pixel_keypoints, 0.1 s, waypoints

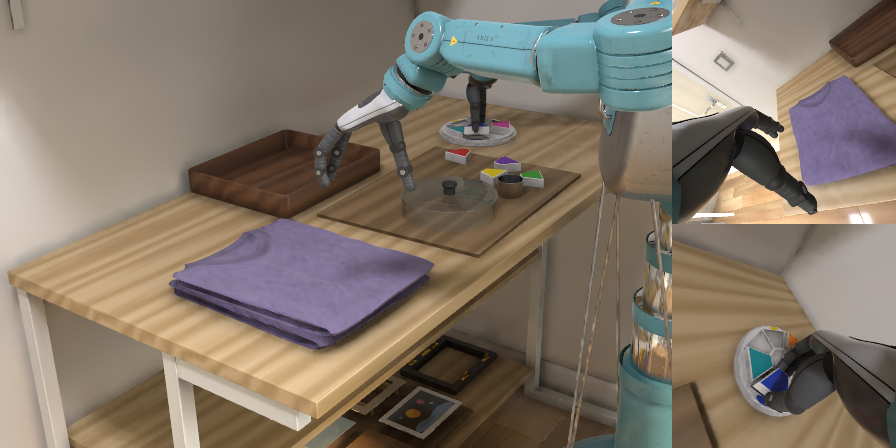R 315 -227 2101, 3 94 35, 18 -34 92, 36, tips 16 20 124, 21 70 125, 4 71 125. L 44 -62 1286, 4 91 40, 94 10 -32, 96, tips 15 12 123, 21 -106 124, 4 -106 125. Base. Camera 698, -4 -91 -40

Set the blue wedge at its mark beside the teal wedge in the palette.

R640270502638353504639346498t501516497i499489497m500494498 L529305499 B500500500
